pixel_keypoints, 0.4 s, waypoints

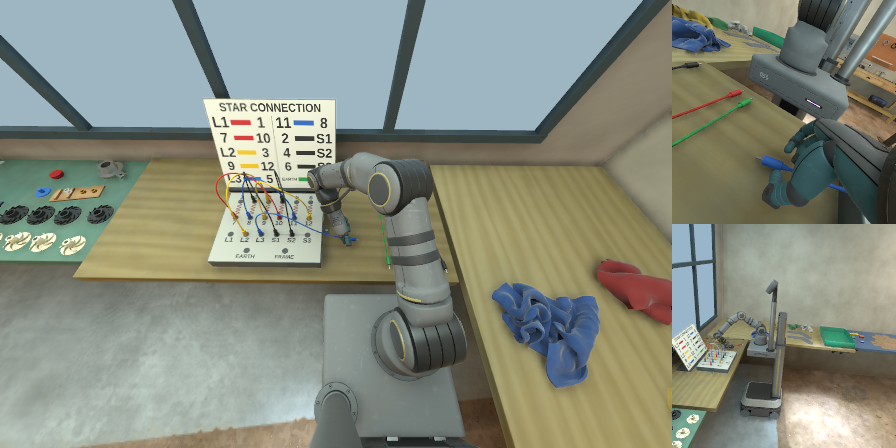R 46 42 737, 38 48 79, 7 84 -54, 17, tips 14 19 91, 14 60 92, 5 37 63. Base. Head 0 57. Camera 664, 0 -54 -84

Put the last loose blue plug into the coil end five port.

R500501522514519514515530521t500504500i500494500m500500500 B500500500 E499500
